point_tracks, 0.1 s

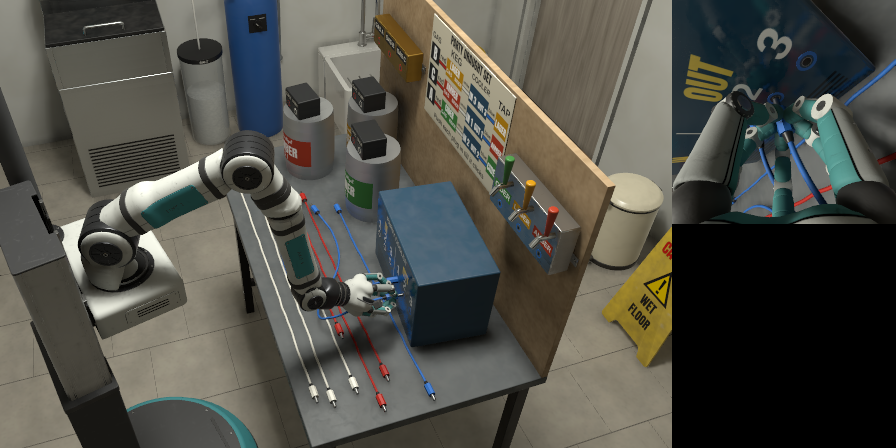R 139 187 1774, 81 10 58, -55 46 70, 14, tips 0 -14 142, 12 -4 141, 10 11 143, -11 12 143, -13 -5 142. Base. Camera 1452, 0 -74 -68
0: (352.0, 293.9, 1.705)
1: (393.1, 293.3, 1.763)
2: (385.1, 298.4, 1.786)
3: (0.000, -0.014, 0.142)
4: (0.012, -0.004, 0.141)
5: (0.010, 0.011, 0.143)
6: (-0.011, 0.012, 0.143)
7: (-0.013, -0.005, 0.142)
base: (0.000, 0.000, 0.000)

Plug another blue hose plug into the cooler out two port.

0: (355.2, 293.5, 1.706)
1: (396.1, 293.1, 1.764)
2: (388.4, 297.9, 1.786)
3: (0.000, 0.005, 0.128)
4: (-0.016, 0.004, 0.117)
5: (-0.016, -0.012, 0.114)
6: (0.015, -0.009, 0.117)
7: (0.016, 0.004, 0.117)
